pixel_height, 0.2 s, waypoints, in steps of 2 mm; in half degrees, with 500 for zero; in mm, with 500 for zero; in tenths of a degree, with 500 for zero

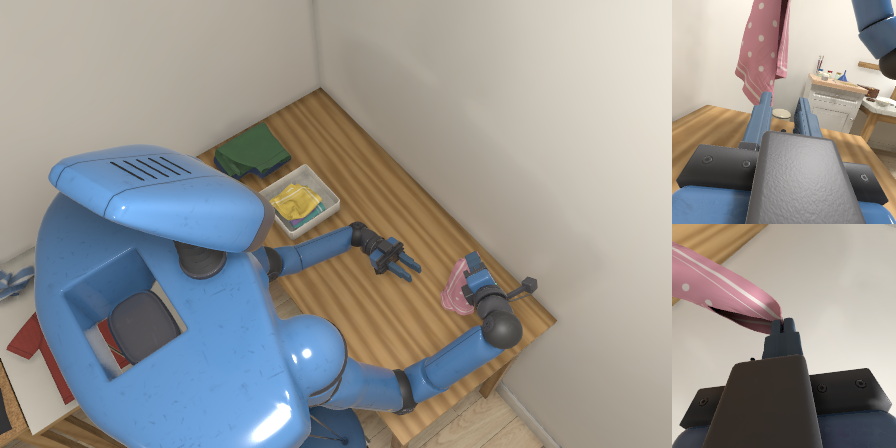R 258 1160 607, -8 40 91, -50 -81 32, 2. L 143 1417 706, 67 -24 -70, -72 0 -69, 29. Base. Camera 2378, -4 85 52, 100 5 0

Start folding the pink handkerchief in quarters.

R472259609500500500503 B500500500
